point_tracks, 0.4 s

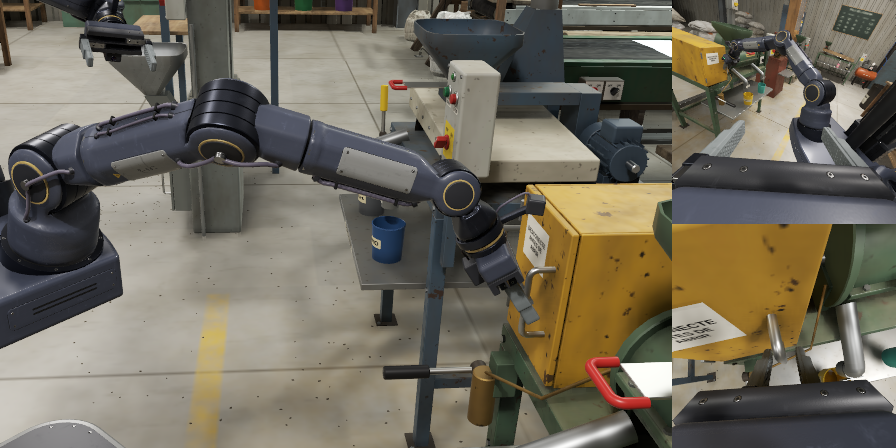R 281 122 1047, 55 77 32, -5 42 -91, 32. L -423 -320 1404, 37 66 -66, -88 3 -47, 110. Camera 1427, 2 -91 -42
0: (486.5, 243.9, 1.008)
1: (522.2, 296.9, 1.071)
2: (529.1, 315.5, 1.023)
10: (111.1, 31.7, 1.483)
11: (86.4, 58.3, 1.374)
12: (153.9, 63.4, 1.435)

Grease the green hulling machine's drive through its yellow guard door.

0: (488.7, 245.7, 1.010)
1: (526.8, 303.8, 1.058)
2: (529.6, 311.0, 1.039)
10: (111.1, 31.8, 1.483)
11: (86.3, 58.3, 1.374)
12: (153.8, 63.4, 1.434)
